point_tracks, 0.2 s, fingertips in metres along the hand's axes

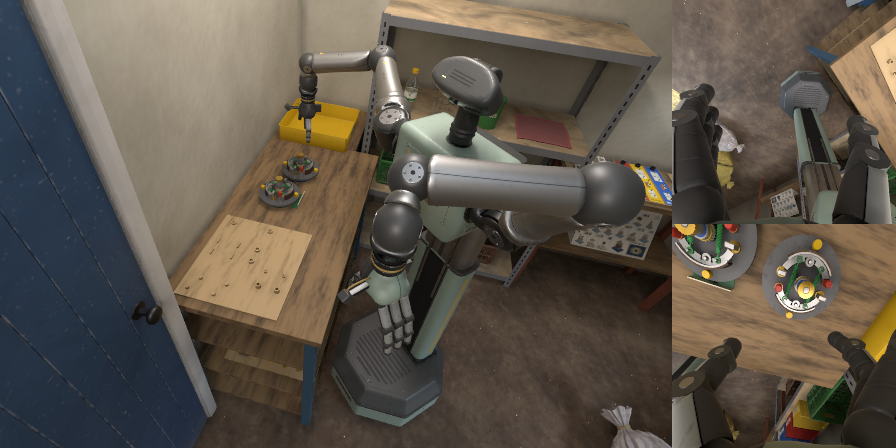R -128 -405 1661, -8 71 70, -15 -70 70, 88, tips 0 -54 145, 23 103 129, 0 52 147, -23 102 129. L 75 171 733, -8 71 70, -52 -63 58, 126, tips 0 76 145, 23 -74 147, 0 -74 147, -23 -74 147. Base. Camera 1135, 8 -71 -70
0: (306.7, 106.0, 1.577)
1: (307.2, 137.9, 1.624)
2: (304.7, 124.8, 1.699)
3 thumb: (0.000, -0.054, 0.145)
4 index: (0.023, 0.103, 0.129)
5 middle: (0.000, 0.052, 0.147)
6 ring: (-0.023, 0.102, 0.129)
10: (383.8, 272.6, 0.649)
11: (353.2, 283.8, 0.775)
12: (396.5, 341.2, 0.690)
13 thumb: (0.000, 0.076, 0.145)
14 index: (0.023, -0.074, 0.147)
15 middle: (0.000, -0.074, 0.147)
16 ring: (-0.023, -0.074, 0.147)
base: (0.000, 0.000, 0.000)

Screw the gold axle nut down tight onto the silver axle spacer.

0: (307.0, 104.4, 1.571)
1: (307.6, 136.6, 1.616)
2: (305.0, 123.4, 1.693)
3 thumb: (0.000, -0.055, 0.145)
4 index: (0.023, 0.102, 0.129)
5 middle: (0.000, 0.053, 0.147)
10: (383.9, 272.4, 0.649)
11: (353.2, 283.7, 0.775)
12: (396.6, 341.1, 0.690)
base: (0.000, 0.000, -0.001)
